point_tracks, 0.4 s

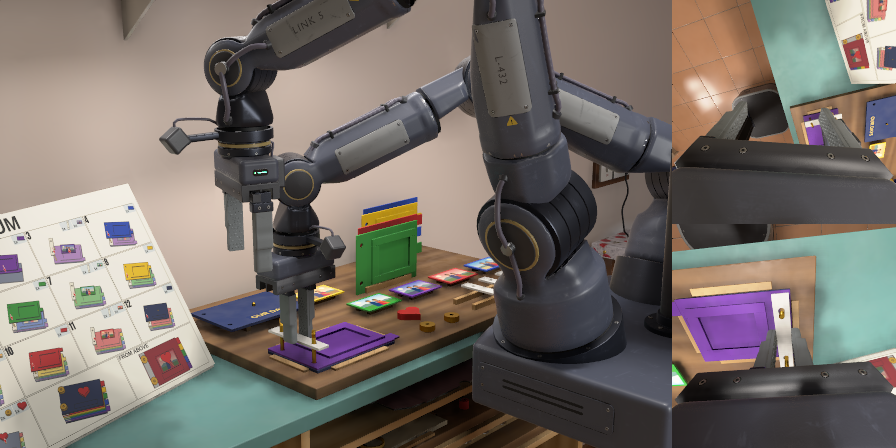R -55 155 1292, 2 97 24, -72 18 -67, 19. L -107 33 1097, 2 97 24, -40 -21 89, 96. Base. Camera 519, -2 -97 -24
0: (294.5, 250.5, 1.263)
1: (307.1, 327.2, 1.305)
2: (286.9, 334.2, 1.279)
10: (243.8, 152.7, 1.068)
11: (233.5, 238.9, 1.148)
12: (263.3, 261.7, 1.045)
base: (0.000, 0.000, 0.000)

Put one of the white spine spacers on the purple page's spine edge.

0: (294.5, 257.7, 1.265)
1: (302.0, 335.8, 1.300)
2: (291.7, 339.4, 1.287)
10: (243.8, 152.8, 1.068)
11: (233.5, 239.0, 1.148)
12: (263.3, 261.7, 1.045)
